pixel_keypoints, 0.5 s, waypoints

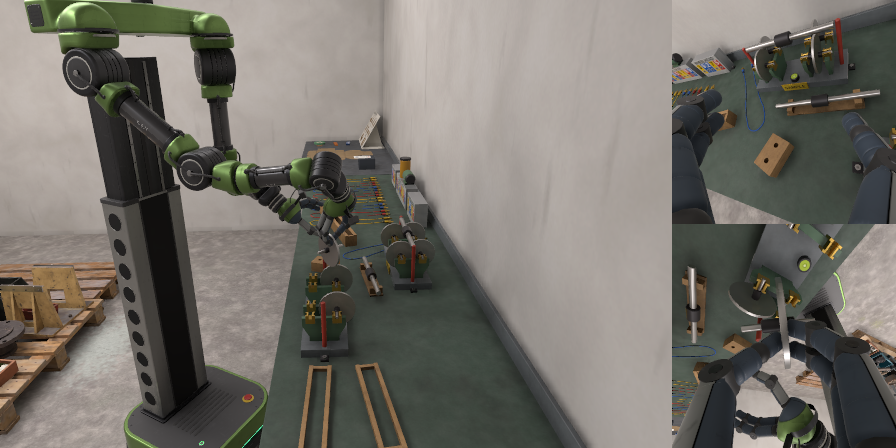R -13 39 1263, -20 80 57, -80 20 -56, 0, tips 0 -8 145, 12 9 146, -12 9 146. L -48 -13 1477, 81 25 53, 19 75 -64, 111, tips 0 65 146, 12 -64 147, -12 -64 147. Base. Camera 1600, -2 -94 -35

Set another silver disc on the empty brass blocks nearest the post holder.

R481465559478522539475526535t500526484i500478488m500477488 L468452591494492605482460597t500500500i500500500m500500500 B500500500
